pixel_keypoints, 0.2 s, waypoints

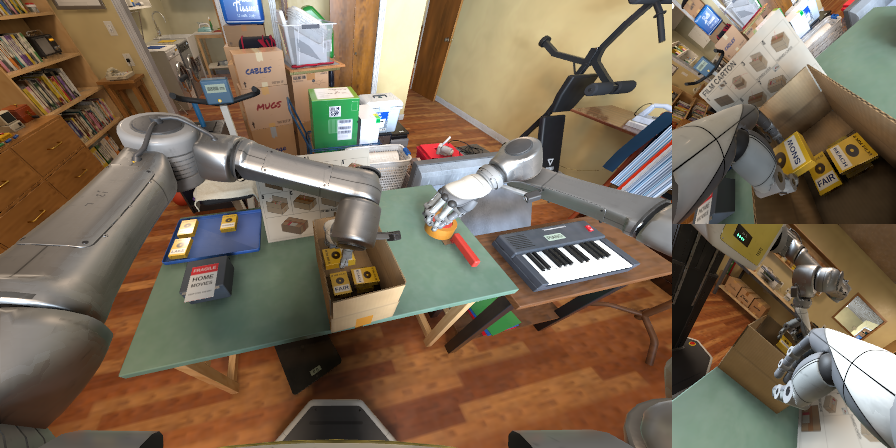R 272 1 602, -30 68 66, -91 1 -42, 10, tips 16 37 134, 25 63 135, 6 64 135, -11 64 131. L 12 82 604, -6 74 66, 23 66 -72, 31, tips 14 -20 134, 16 -87 136, 7 -49 68, -11 -46 60. Base. Head 0 46. Camera 1466, 0 -70 -72

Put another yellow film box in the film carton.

R631446500605499503595499497t500500500i500500500m500501500r500500500 L506519577505569579502555558t501488498i501514499m500501501r500500500 B500500500
